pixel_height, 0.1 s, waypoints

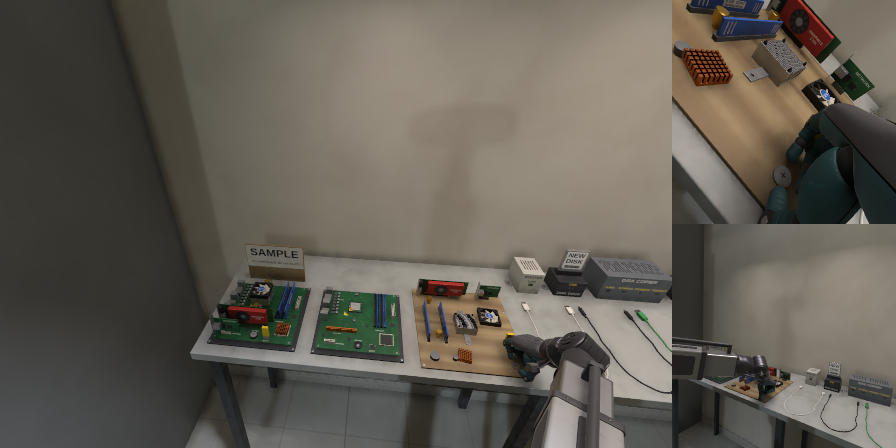R 485 785 549, 0 100 1, -15 -1 99, 13, tips 17 25 105, 17 70 106, 7 36 87, -9 31 79, -18 32 70. Base. Camera 782, 0 52 85, 100 0 0

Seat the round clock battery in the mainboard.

R514366000500500500499t500500499i500500500m500500499r500500500l500501500 B500500500
